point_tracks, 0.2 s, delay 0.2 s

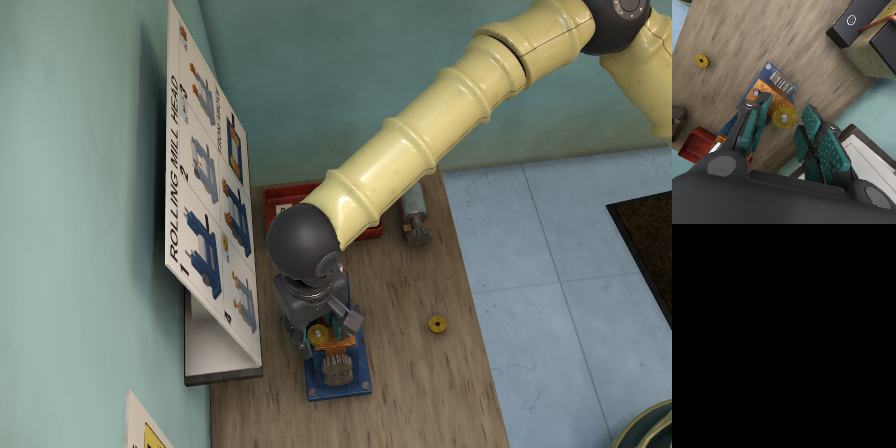R -27 148 1031, 4 55 83, -87 43 -24, 42. Camera 1143, -4 -55 -84
0: (310.0, 287.9, 0.931)
1: (334.9, 318.9, 1.039)
2: (296.3, 339.1, 1.024)

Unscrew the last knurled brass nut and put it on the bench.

0: (310.7, 288.7, 0.931)
1: (327.4, 324.0, 1.035)
2: (305.1, 335.7, 1.026)
